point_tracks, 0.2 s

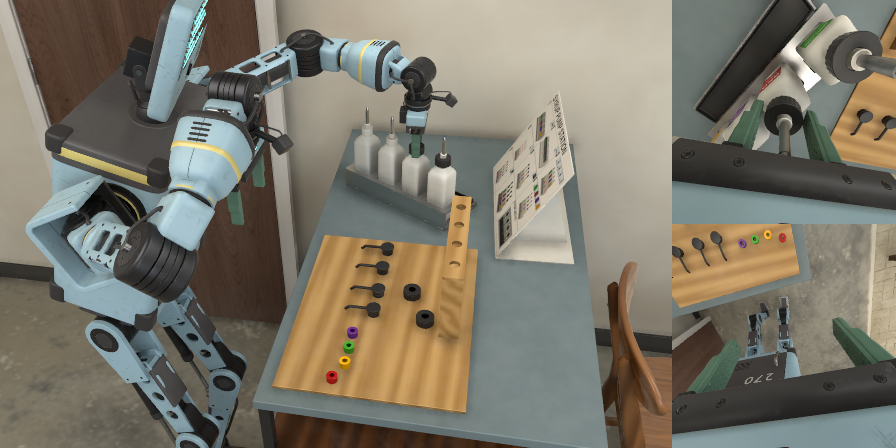R -158 -46 1304, 3 80 60, -23 59 -78, 110. L 212 -201 1893, 4 80 60, -19 59 -78, 48. Base. Camera 1172, -4 -80 -60
0: (240.1, 139.8, 1.232)
1: (258.7, 178.0, 1.355)
2: (235.6, 218.4, 1.254)
10: (416.8, 105.6, 1.821)
11: (414.4, 153.4, 1.866)
12: (417.0, 140.1, 1.919)
base: (0.000, 0.000, 0.000)

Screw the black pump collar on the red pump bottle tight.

0: (240.2, 139.8, 1.232)
1: (258.7, 178.0, 1.355)
2: (235.7, 218.4, 1.254)
10: (416.8, 105.7, 1.821)
11: (415.9, 154.2, 1.863)
12: (415.4, 139.4, 1.923)
